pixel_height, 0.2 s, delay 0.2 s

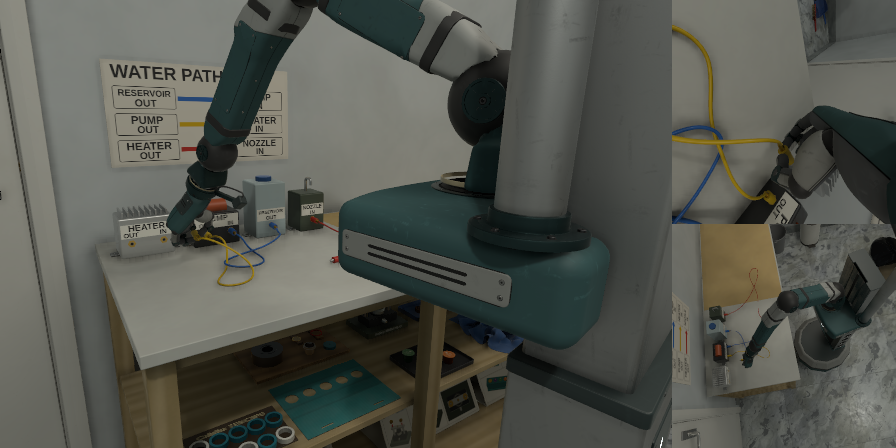R -305 280 927, 3 71 70, -84 40 -37, 2, tips 16 35 106, 19 58 108, 7 45 62. Base. Camera 338, 0 25 97, 100 -2 0

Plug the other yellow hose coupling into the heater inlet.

R169243035502482487498t504516490i503482488m500499500 B500500500
